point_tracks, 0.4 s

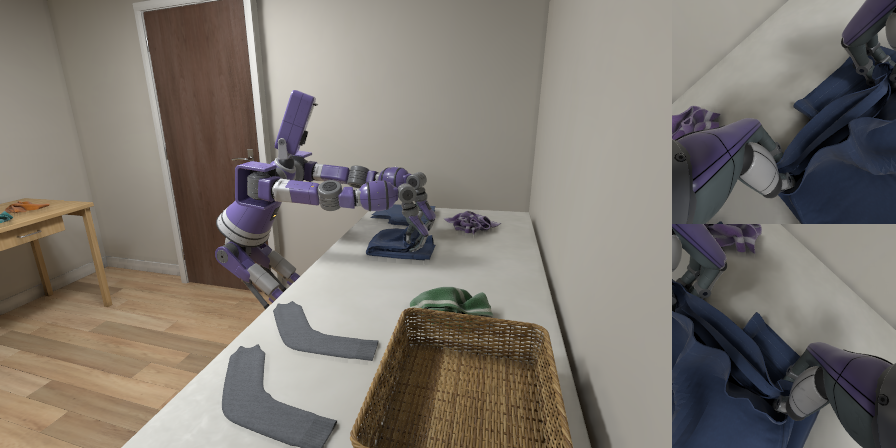R 297 90 1622, -35 87 35, 91 40 -7, 0, tips 16 37 125, 22 53 126, 7 52 126, -13 52 122. L 365 30 1801, -32 83 46, -83 -48 30, 1, tips 15 -36 125, 21 -52 126, 4 -52 126, -13 -51 122. Base. Camera 1393, -5 -95 -30
0: (422.5, 219.3, 1.580)
1: (407.3, 244.5, 1.623)
2: (412.0, 246.6, 1.622)
3: (0.016, 0.037, 0.125)
4: (0.022, 0.053, 0.126)
5: (0.007, 0.052, 0.126)
6: (-0.013, 0.052, 0.122)
10: (429.1, 206.8, 1.746)
11: (415.5, 228.7, 1.804)
12: (419.7, 231.0, 1.798)
13: (0.015, -0.036, 0.125)
14: (0.021, -0.052, 0.126)
15: (0.004, -0.052, 0.126)
16: (-0.013, -0.051, 0.122)
base: (0.000, 0.000, 0.000)

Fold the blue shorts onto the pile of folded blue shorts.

0: (422.2, 218.7, 1.577)
1: (404.8, 243.3, 1.621)
2: (416.7, 247.9, 1.617)
3: (0.015, 0.024, 0.124)
4: (0.021, 0.069, 0.125)
5: (0.004, 0.069, 0.125)
6: (-0.013, 0.068, 0.122)
10: (428.9, 206.0, 1.747)
11: (413.7, 227.3, 1.808)
12: (423.7, 232.2, 1.793)
13: (0.015, -0.025, 0.124)
14: (0.021, -0.068, 0.125)
15: (0.004, -0.068, 0.125)
16: (-0.012, -0.067, 0.122)
